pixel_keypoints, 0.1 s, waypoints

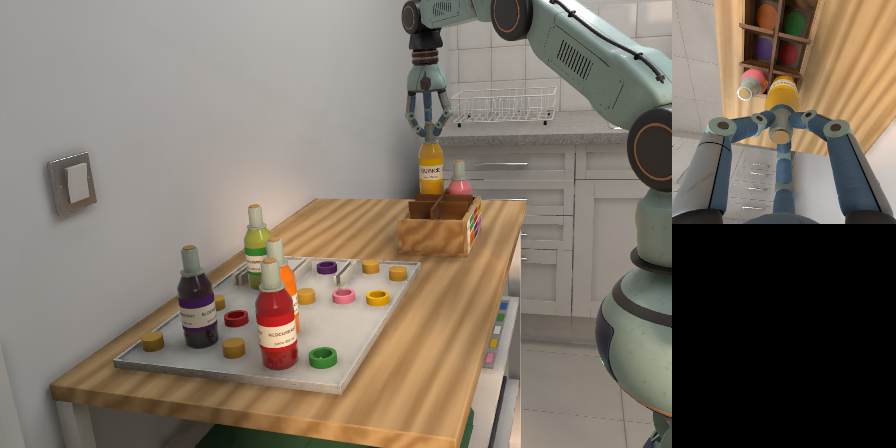R 214 -216 1518, 9 95 29, -78 -11 61, 19, tips 0 -20 146, 13 7 145, -15 9 145. Base. Camera 478, -8 -96 -28

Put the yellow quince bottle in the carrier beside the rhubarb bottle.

R589288503599367500583367503t500530481i466480470m533477470 B501501500
